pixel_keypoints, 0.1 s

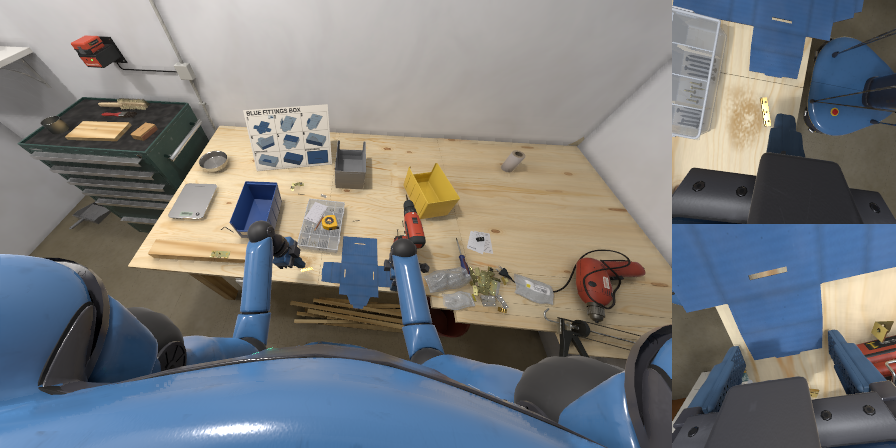R 228 204 888, 7 55 83, 10 -84 54, 94. L -129 148 820, 40 54 74, -10 83 -55, 0. Base. Camera 1684, 0 -55 -83

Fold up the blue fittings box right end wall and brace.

R565556497557595498556554498 L458539509476564506477557506 B500500500
